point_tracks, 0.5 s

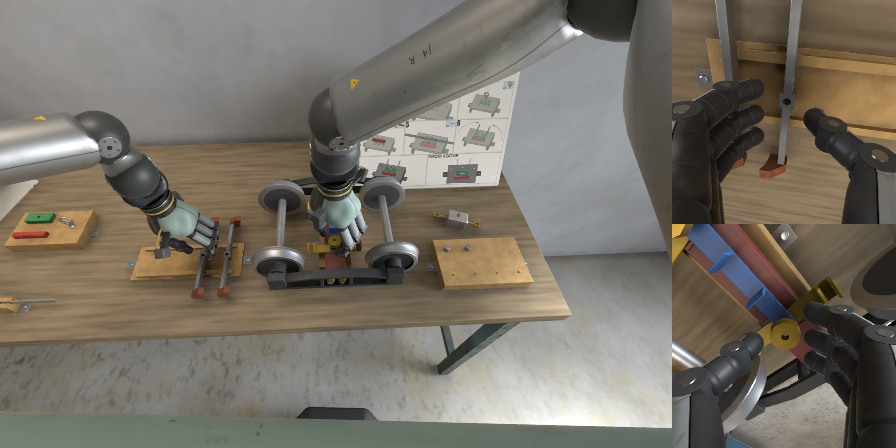R -4 26 662, -1 59 81, 84 45 -31, 33, tips 0 -26 145, 23 24 147, 0 24 147, -23 24 146. L -310 53 720, 12 58 81, -99 11 7, 32, tips 0 25 145, 23 -24 146, 0 -24 147, -23 -24 146. Base. Head 1 54. Camera 679, 0 -58 -81
0: (333.5, 197.9, 0.565)
1: (322.7, 229.9, 0.670)
2: (344.1, 241.6, 0.653)
3: (0.000, -0.026, 0.145)
4: (0.023, 0.024, 0.147)
5: (0.000, 0.024, 0.147)
6: (-0.023, 0.024, 0.146)
10: (168.6, 214.5, 0.623)
11: (186.1, 247.6, 0.722)
12: (208.3, 245.3, 0.719)
13: (0.000, 0.025, 0.145)
14: (0.023, -0.024, 0.146)
15: (0.000, -0.024, 0.147)
16: (-0.023, -0.024, 0.146)
base: (0.000, 0.000, 0.000)
head: (0.022, 0.944)

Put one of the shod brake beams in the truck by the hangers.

0: (333.4, 198.2, 0.563)
1: (322.4, 242.1, 0.651)
2: (343.7, 230.5, 0.669)
4: (0.023, 0.023, 0.147)
10: (168.4, 214.5, 0.623)
11: (185.8, 247.7, 0.722)
12: (208.3, 245.3, 0.719)
head: (0.023, 0.943)
